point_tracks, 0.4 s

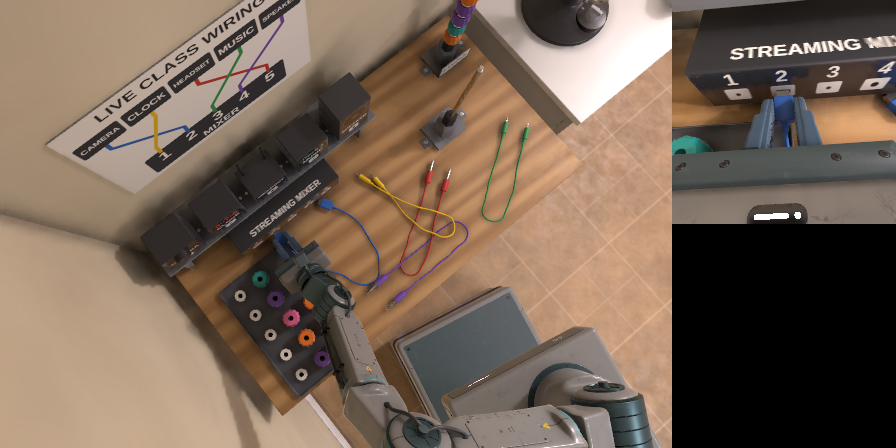R -121 38 1182, -52 -57 63, 78 -62 8, 20. Camera 1206, 0 -15 -99
0: (307.7, 273.2, 1.106)
1: (275.1, 245.3, 1.180)
2: (288.9, 234.4, 1.183)

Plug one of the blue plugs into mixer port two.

0: (305.6, 271.1, 1.107)
1: (276.6, 240.6, 1.182)
2: (283.5, 235.2, 1.183)
